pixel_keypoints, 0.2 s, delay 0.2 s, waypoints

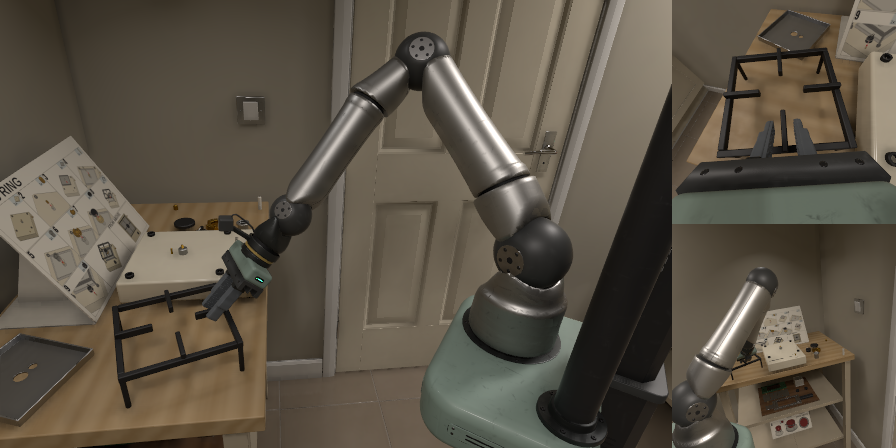R -226 153 792, -65 76 3, -45 -42 79, 27. Base. Camera 582, 4 -89 -45

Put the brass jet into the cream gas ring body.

R415565506377649507371627507
